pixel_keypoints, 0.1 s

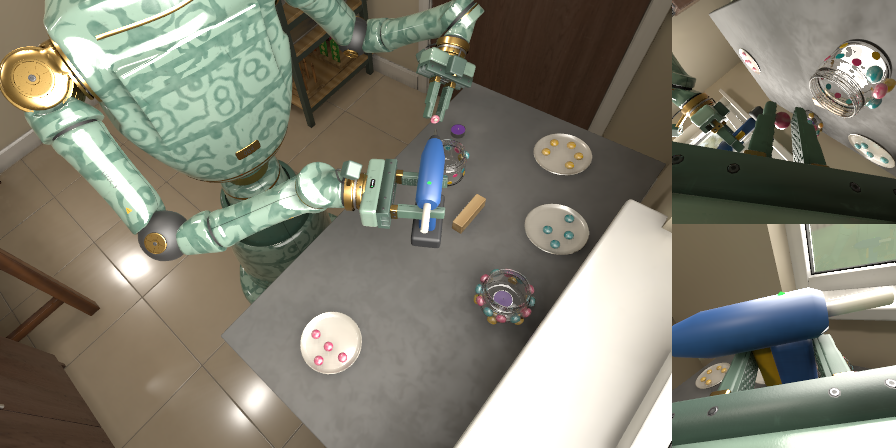R 167 -44 694, 97 9 -24, -20 85 -49, 50. L 208 -233 905, -25 96 7, 91 21 37, 18. Base. Camera 1625, -16 -51 -84

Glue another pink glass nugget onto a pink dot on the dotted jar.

R529450500602434498599483501 L605259557599341554590335551 B500500500
